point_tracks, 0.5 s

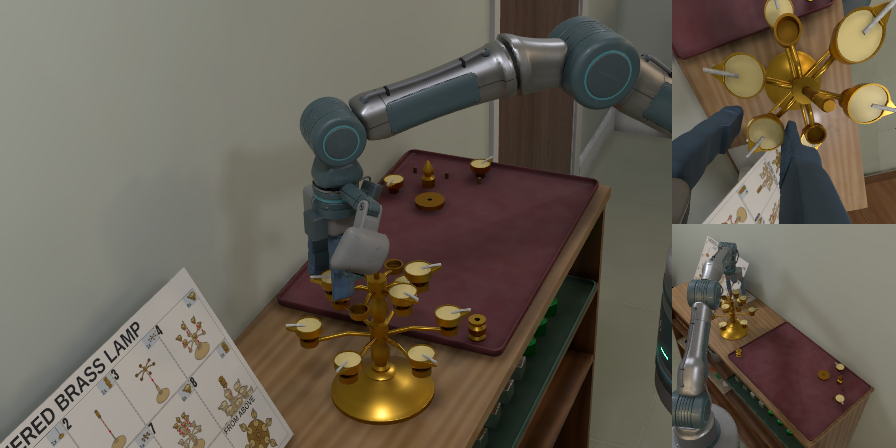R 7 92 1605, 5 86 50, 50 42 -76, 51. Base. Camera 1961, -6 -86 -51
0: (336.2, 214.6, 1.545)
1: (327.9, 275.9, 1.632)
2: (352.6, 298.6, 1.578)
base: (0.000, 0.000, 0.000)

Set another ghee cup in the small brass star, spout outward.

0: (336.2, 204.9, 1.534)
1: (327.8, 267.2, 1.621)
2: (352.7, 289.8, 1.567)
